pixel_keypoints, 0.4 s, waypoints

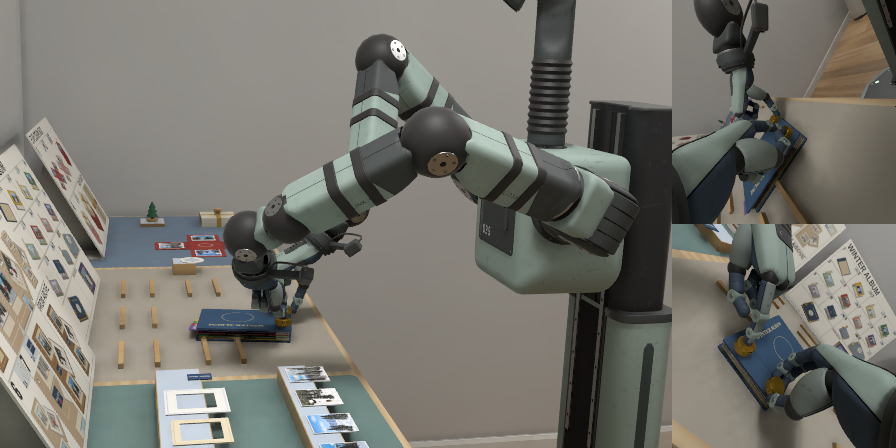R -87 139 1529, -9 98 18, -98 -6 -17, 16, tips 10 24 104, 21 52 105, 4 52 105, -8 36 47. L -102 158 1413, -3 96 29, -13 28 -95, 0, tips 27 -66 79, 24 -92 102, 5 -34 54, -8 -32 49. Base. Camera 469, 3 -98 -19

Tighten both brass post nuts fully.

R452518498453623498441622501t510531486i497486494m500488494r500500500 L434547502432661500434655500t501500501i499508502m500500500r500501501 B500500500
